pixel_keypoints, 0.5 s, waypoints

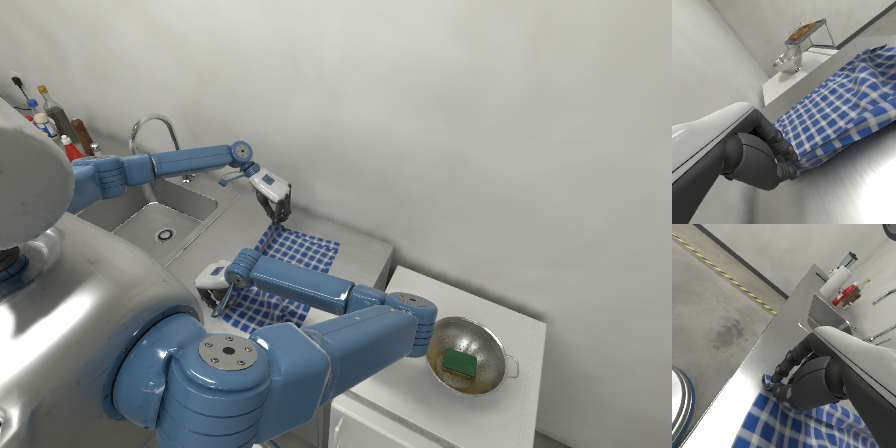R -363 253 1179, -4 69 73, -89 -35 28, 0, tips 22 57 177, 35 75 178, 3 67 176, -14 57 86, -30 57 77. L -218 -19 1418, 9 74 67, -89 -23 39, 0, tips 22 -51 178, 36 -69 178, 12 -71 179, -14 -61 79, -31 -59 72. Camera 1149, 3 -69 -72

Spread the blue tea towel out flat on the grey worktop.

R378570465388607468383603468t503534486i495483493m504488493r500501495l499502495 L444448471445484475450487476t503461484i493515493m495516491r500500500l501500500
